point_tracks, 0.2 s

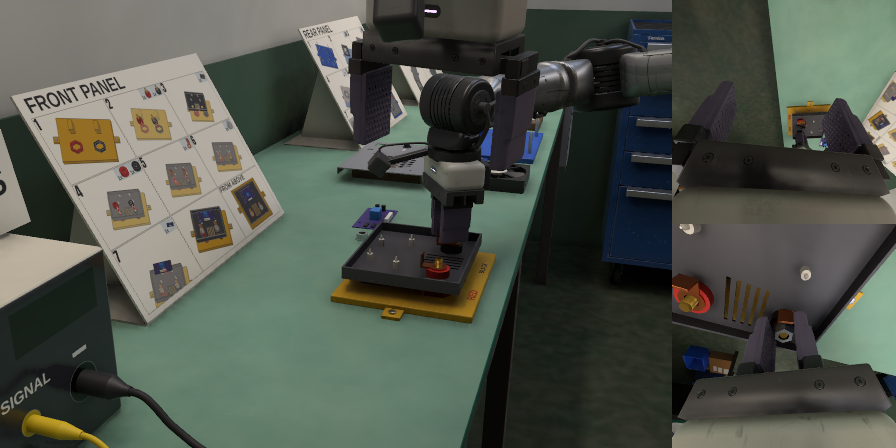R 156 7 996, 0 94 34, -21 -34 92, 23. L 71 -63 511, -1 92 39, -84 -22 50, 94. Camera 410, 0 -94 -34
0: (453.7, 143.0, 0.955)
1: (454.4, 233.9, 0.976)
2: (443.3, 223.1, 1.016)
10: (447.9, -48.5, 0.464)
11: (366.2, 121.1, 0.539)
12: (513.5, 147.1, 0.482)

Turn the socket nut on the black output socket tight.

0: (454.4, 143.1, 0.954)
1: (461.9, 232.8, 0.980)
2: (437.6, 224.6, 1.010)
10: (447.9, -48.4, 0.464)
11: (366.2, 121.2, 0.539)
12: (513.5, 147.1, 0.482)
